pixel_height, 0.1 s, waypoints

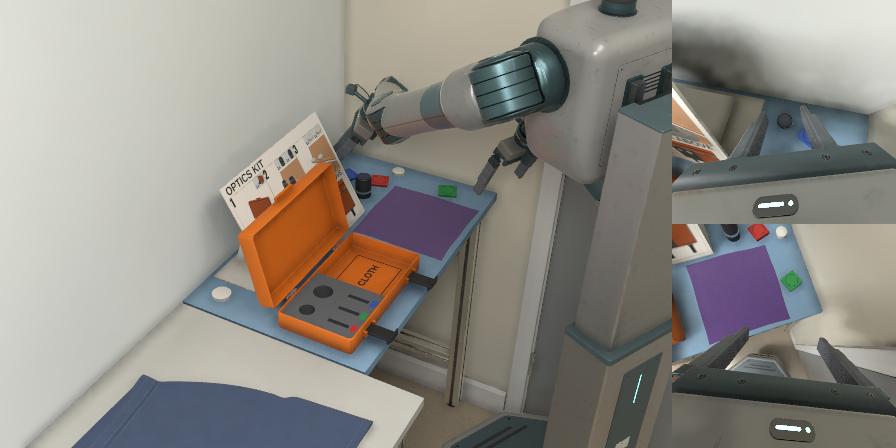R 411 1194 1873, -23 91 35, 83 0 56, 128. L -7 1247 2069, -58 81 9, 16 0 99, 60. Base. Camera 1337, 0 58 82, 100 0 0

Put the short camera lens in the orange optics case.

R498180143 L331171048500500500500 B500500500
